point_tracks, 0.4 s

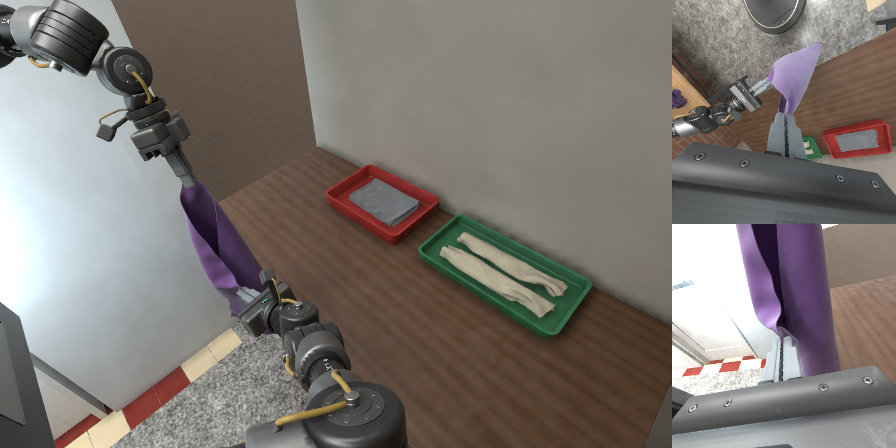R -205 157 797, -67 -15 73, 67 -55 50, 2. L -289 -87 701, 30 80 52, 2 -55 83, 2. Base. Camera 1755, -9 -72 -68
0: (272.9, 310.4, 0.710)
1: (239.9, 296.2, 0.792)
2: (247.6, 289.8, 0.803)
10: (153.6, 121.5, 0.638)
11: (190.3, 176.6, 0.710)
12: (186.3, 181.6, 0.691)
base: (0.000, 0.000, 0.000)

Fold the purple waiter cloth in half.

0: (280.3, 319.0, 0.695)
1: (252.6, 308.0, 0.788)
2: (259.9, 302.3, 0.798)
10: (156.2, 140.4, 0.669)
11: (195.5, 190.8, 0.734)
12: (193.6, 194.5, 0.716)
